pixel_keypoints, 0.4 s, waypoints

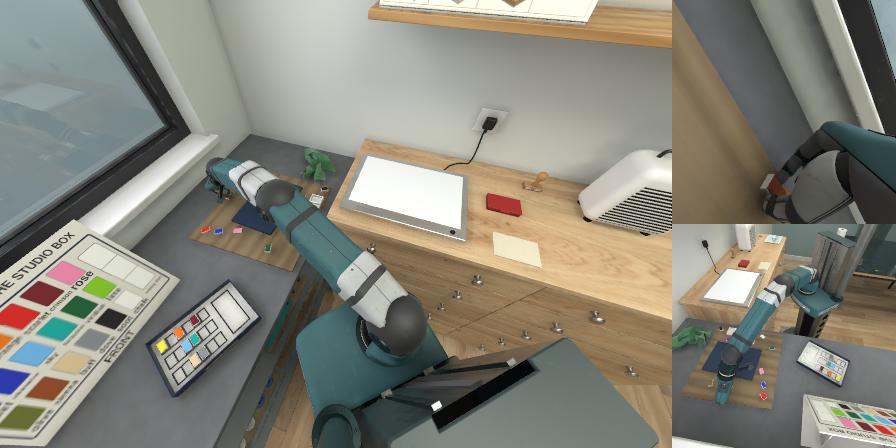R -453 -121 933, 16 30 94, -95 -20 22, 7, tips 15 31 124, 15 63 125, 6 43 74. Base. Camera 710, 0 -59 -81

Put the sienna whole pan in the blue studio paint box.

R375456491393456502390457496t500502499i500498500m500500500 B500500500
